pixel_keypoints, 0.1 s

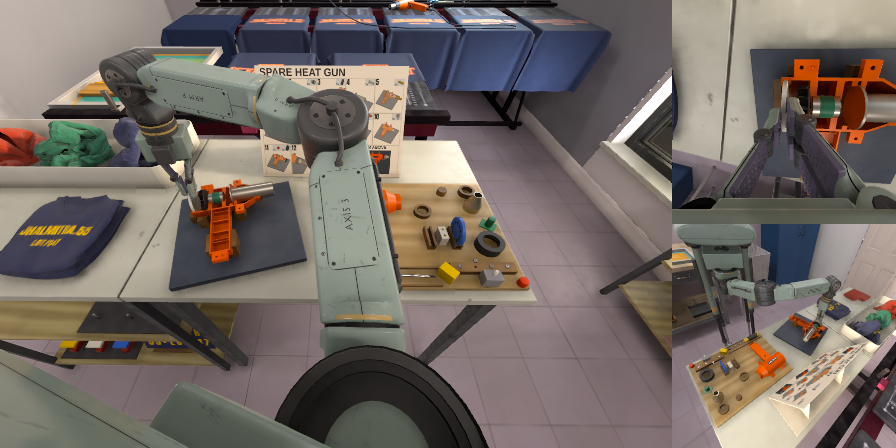R -353 -86 626, -7 66 75, 96 -15 22, 5. Base. Head 20 50. Camera 536, 0 -64 -77

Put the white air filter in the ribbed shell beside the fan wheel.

R332381506345448504359446506 B500500500
